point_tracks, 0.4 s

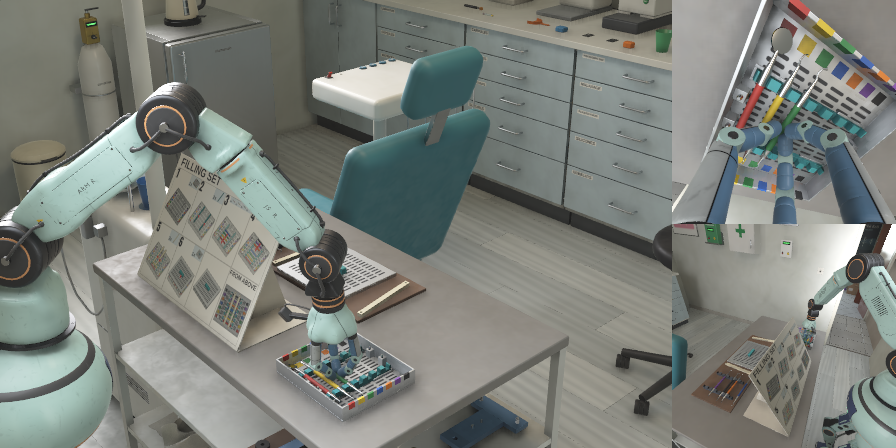R 2 275 1686, 9 87 48, 77 -37 52, 4, tips 0 -12 146, 7 6 144, -6 6 144. Base. Camera 1015, -3 -90 -44
0: (329.7, 317.1, 1.628)
1: (331.0, 372.6, 1.679)
2: (340.7, 366.9, 1.692)
3: (0.000, -0.012, 0.146)
4: (0.007, 0.006, 0.144)
5: (-0.006, 0.006, 0.144)
base: (0.000, 0.000, 0.000)

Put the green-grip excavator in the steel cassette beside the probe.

0: (329.8, 317.6, 1.628)
1: (328.0, 374.9, 1.676)
2: (343.8, 365.5, 1.696)
3: (0.000, -0.017, 0.147)
4: (0.016, 0.008, 0.147)
5: (-0.016, 0.008, 0.147)
